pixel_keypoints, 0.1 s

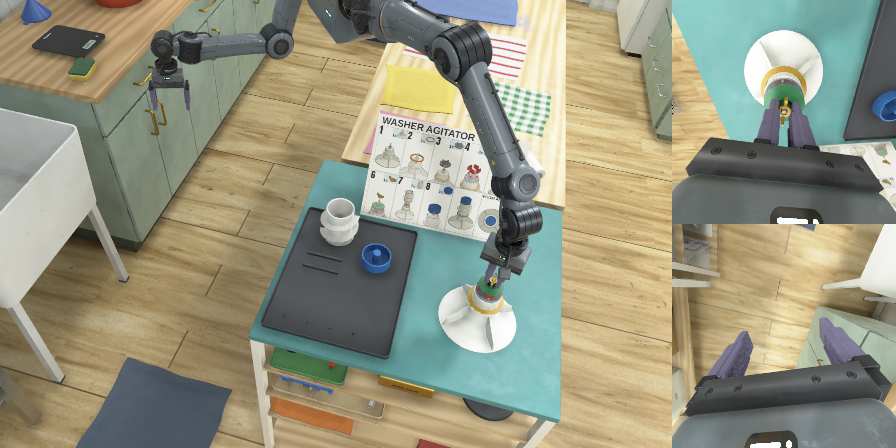R -544 -393 1861, -7 76 65, -99 5 -16, 94. L 372 128 1321, -5 66 75, -86 -41 30, 17. Base. Camera 1238, 4 -66 -75

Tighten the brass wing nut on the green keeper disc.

R332271500 L670532500652574501660586499 B500500500
